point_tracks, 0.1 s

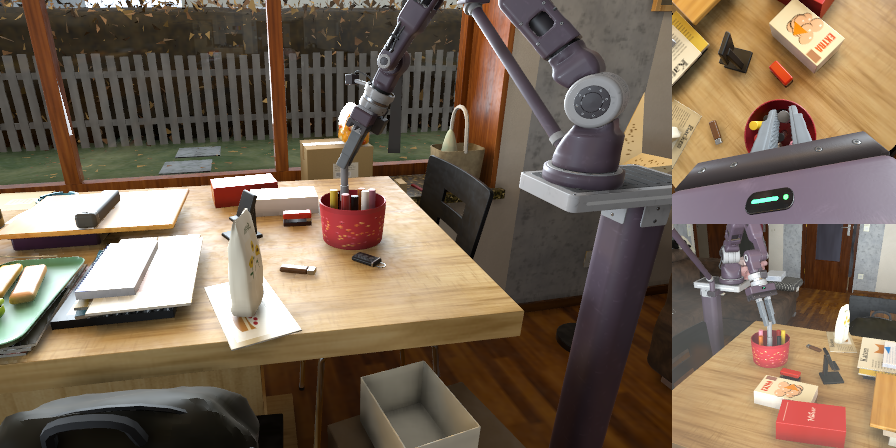R 22 -151 1093, -41 77 50, 40 -34 85, 19. Camera 1211, -1 -93 -37
0: (366.3, 116.2, 1.033)
1: (341.1, 162.0, 1.076)
2: (347.2, 158.4, 1.109)

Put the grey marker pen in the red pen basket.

0: (366.3, 131.4, 1.046)
1: (342.9, 175.1, 1.097)
2: (346.0, 173.1, 1.114)
